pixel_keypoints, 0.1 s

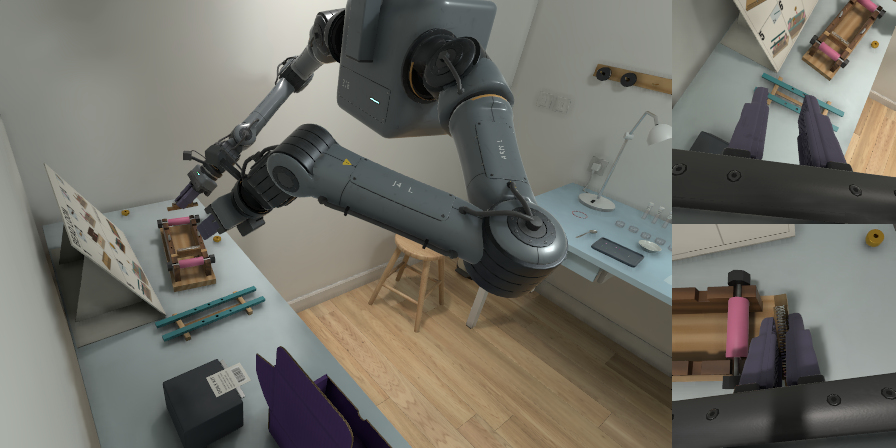R -487 -68 1305, -70 71 7, -52 -57 64, 11. L -222 4 753, -65 34 68, 56 -38 73, 30. Base. Camera 765, 10 -85 -52

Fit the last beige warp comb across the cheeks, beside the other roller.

R371429457345471466343465461 L411465499 B500500500
